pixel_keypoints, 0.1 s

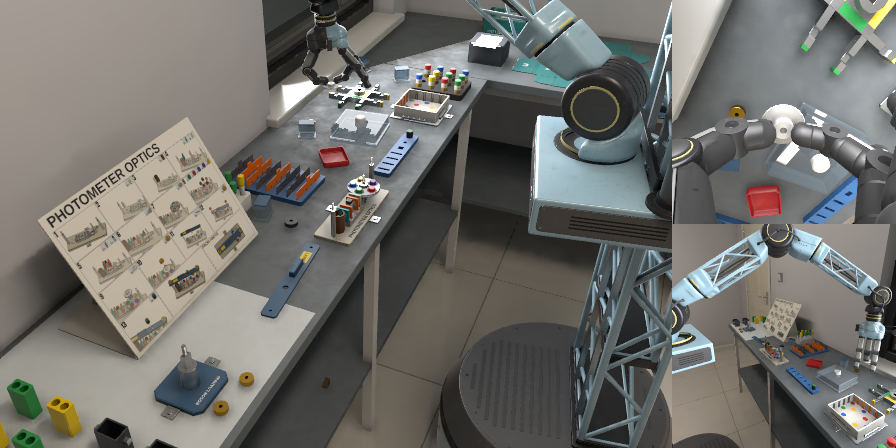R -14 -407 1927, 8 81 59, 99 -13 5, 12, tips 0 -19 158, 30 102 173, 0 16 160, -30 101 174. Base. Camera 888, -1 -82 -58

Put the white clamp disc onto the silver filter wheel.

R493225478493286479500285480t500506497i500493503m500490495r500496502 B500500500
